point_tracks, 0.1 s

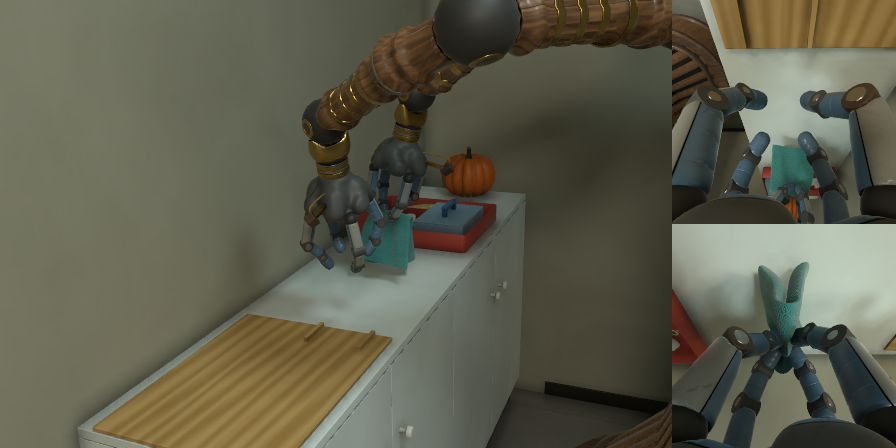R 116 -25 1676, -19 90 39, -93 -4 -38, 9, tips 0 -13 179, 19 4 179, 1 16 180, -15 -2 180. L 23 59 1438, 15 85 50, -93 30 -23, 60, tips 0 39 179, 40 0 179, 0 -40 179, -40 0 179. Base. Camera 1391, -4 -96 -29
0: (398.1, 163.0, 1.629)
1: (391.9, 212.4, 1.681)
2: (380.3, 211.9, 1.670)
3: (0.000, -0.013, 0.179)
4: (0.019, 0.004, 0.179)
5: (0.001, 0.016, 0.180)
6: (-0.015, -0.002, 0.180)
10: (337.7, 200.1, 1.378)
11: (327.7, 259.7, 1.429)
12: (365.4, 247.1, 1.447)
13: (0.000, 0.039, 0.179)
14: (0.040, 0.000, 0.179)
15: (0.000, -0.040, 0.179)
16: (-0.040, 0.000, 0.179)
base: (0.000, 0.000, 0.000)

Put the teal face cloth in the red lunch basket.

0: (397.0, 156.2, 1.626)
1: (389.4, 205.9, 1.677)
2: (381.4, 205.5, 1.669)
3: (0.000, 0.003, 0.169)
4: (-0.004, 0.000, 0.166)
5: (0.000, -0.010, 0.164)
6: (0.010, 0.000, 0.164)
10: (337.7, 200.0, 1.378)
11: (327.6, 259.8, 1.429)
12: (365.4, 247.2, 1.447)
16: (-0.041, 0.000, 0.179)
